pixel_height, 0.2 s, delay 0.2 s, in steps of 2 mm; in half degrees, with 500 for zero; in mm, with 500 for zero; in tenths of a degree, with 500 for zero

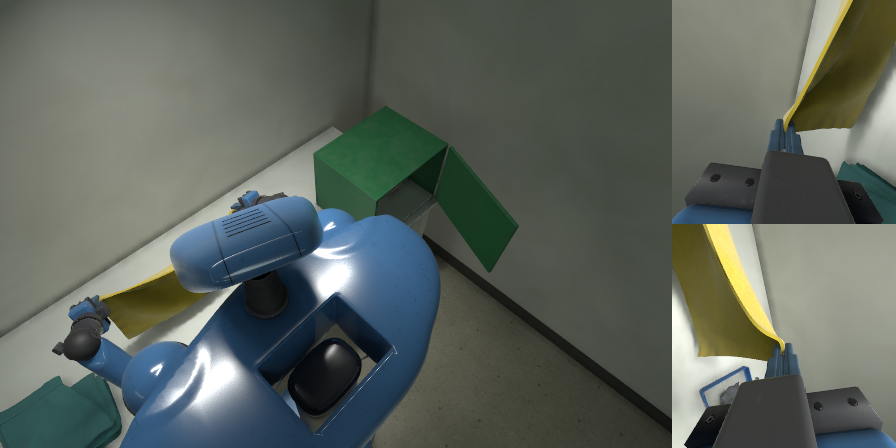R -330 1049 842, -73 55 41, -39 -83 41, 3. L -679 1049 502, -39 55 74, 40 83 -40, 3. Base. Camera 2270, 0 80 59, 100 0 0

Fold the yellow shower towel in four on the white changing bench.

R239209603498500498497 L095306604498500498497
